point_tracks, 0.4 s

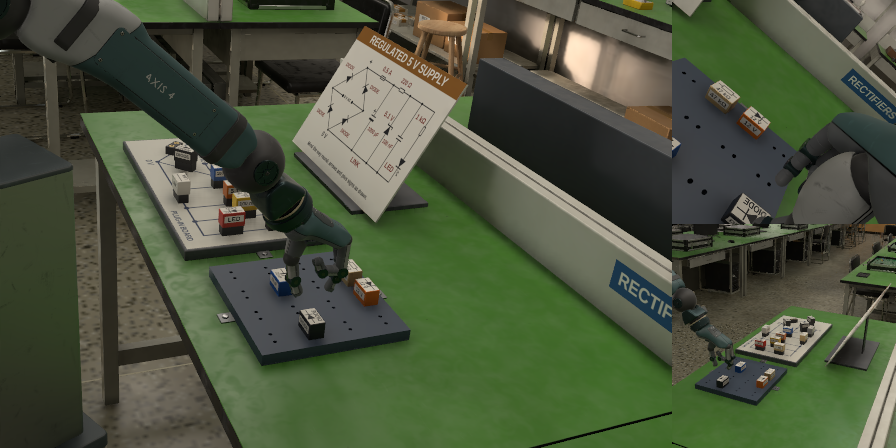R -30 85 1160, -14 86 49, 90 -10 42, 20, tips 15 22 124, 16 71 125, 6 43 74. Base. Camera 664, 10 -89 -44
0: (324.4, 208.9, 1.100)
1: (299.9, 285.9, 1.151)
2: (326.2, 282.3, 1.168)
3: (0.015, 0.022, 0.124)
4: (0.016, 0.071, 0.125)
5: (0.006, 0.043, 0.074)
base: (0.000, 0.000, 0.000)

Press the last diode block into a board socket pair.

0: (327.8, 211.8, 1.094)
1: (302.6, 288.8, 1.145)
2: (329.2, 285.4, 1.161)
3: (0.015, 0.023, 0.124)
4: (0.015, 0.071, 0.125)
5: (0.006, 0.044, 0.074)
